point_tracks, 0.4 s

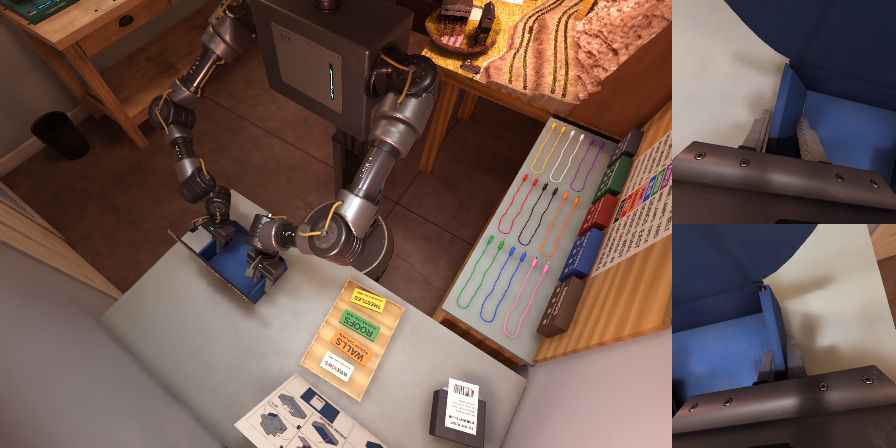R -406 81 1182, -23 73 65, -78 -54 33, 9. L -235 188 1095, -23 74 64, -78 -53 33, 38. Base. Camera 1088, -3 -48 -88
0: (217.2, 221.1, 1.105)
1: (219.6, 249.1, 1.177)
2: (213.9, 244.3, 1.187)
10: (265.0, 256.7, 1.019)
11: (254.8, 276.8, 1.105)
12: (267.9, 287.5, 1.086)
base: (0.000, 0.000, 0.000)

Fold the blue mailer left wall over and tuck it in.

0: (218.8, 221.7, 1.113)
1: (219.6, 249.9, 1.182)
2: (214.5, 245.5, 1.191)
10: (260.6, 258.8, 1.038)
11: (255.4, 280.7, 1.125)
12: (268.8, 290.2, 1.100)
base: (0.000, 0.000, 0.001)
